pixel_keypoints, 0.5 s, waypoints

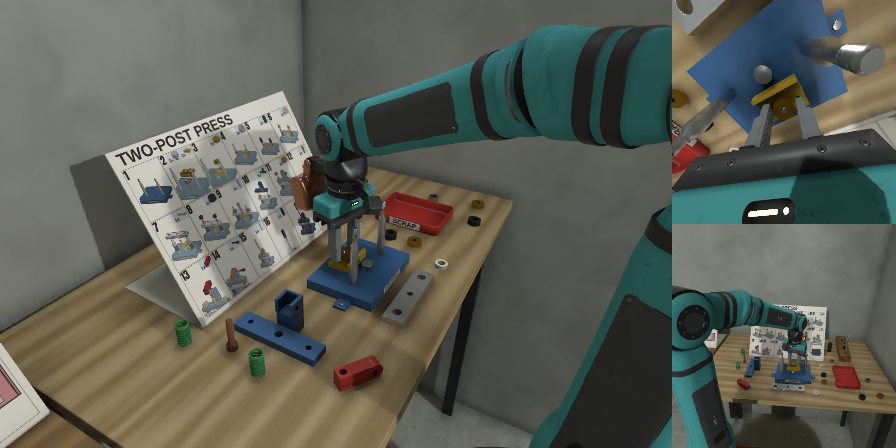R 15 47 875, -1 86 51, -73 35 -60, 33. Camera 530, 1 -86 -51

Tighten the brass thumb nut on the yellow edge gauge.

R509450500508532492507541508
